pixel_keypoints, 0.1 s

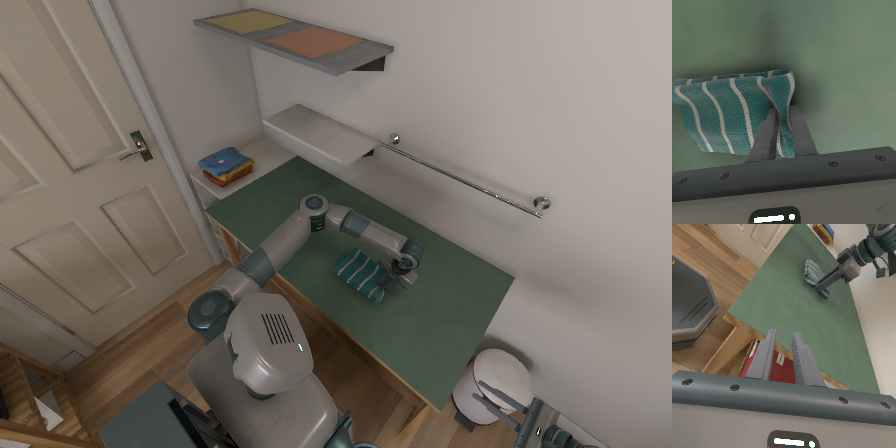R 404 466 833, -55 -19 81, 49 -86 13, 26. L 181 231 1123, -19 54 82, 72 64 -26, 19. Base. Camera 995, 2 -68 -73

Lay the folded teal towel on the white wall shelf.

R689794500 L557570504549593505543586503 B500500500
